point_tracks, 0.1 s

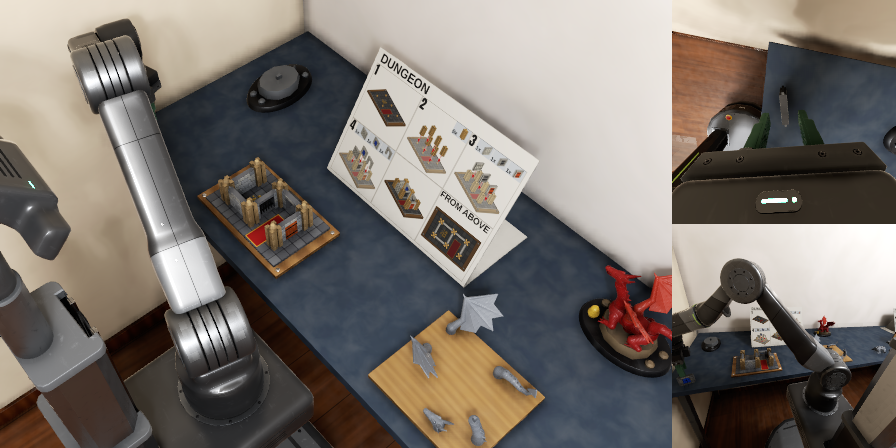R -427 -226 1687, 1 61 79, 56 -65 51, 40. Base. Camera 1271, -1 -62 -79
0: (130.5, 79.9, 1.593)
1: (132.9, 129.3, 1.672)
2: (151.6, 113.4, 1.703)
base: (0.000, 0.000, 0.000)

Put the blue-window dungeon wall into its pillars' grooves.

0: (134.1, 92.5, 1.622)
1: (138.8, 138.1, 1.706)
2: (152.0, 126.8, 1.727)
